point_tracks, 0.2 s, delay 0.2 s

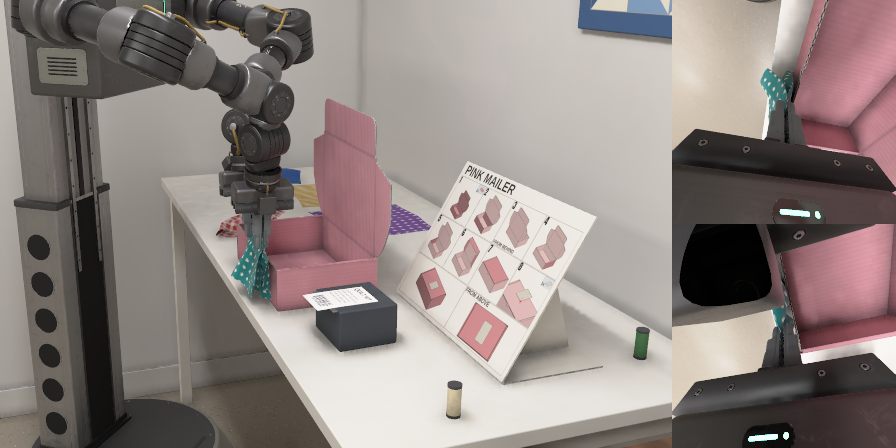R -145 32 1628, -7 89 45, 95 -9 31, 3. L -170 13 1695, 5 99 13, 95 -9 31, 3. Base. Camera 1412, 1 -96 -29
0: (261.8, 183.1, 1.574)
1: (254.3, 240.3, 1.624)
2: (265.8, 239.2, 1.631)
10: (246.8, 169.7, 1.680)
11: (256.0, 228.8, 1.699)
12: (245.1, 229.8, 1.692)
base: (0.000, 0.000, 0.000)

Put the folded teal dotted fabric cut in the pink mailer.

0: (279.0, 189.3, 1.589)
1: (272.3, 245.8, 1.639)
2: (282.2, 244.8, 1.646)
10: (263.7, 175.4, 1.695)
11: (272.1, 234.0, 1.713)
12: (262.5, 234.9, 1.707)
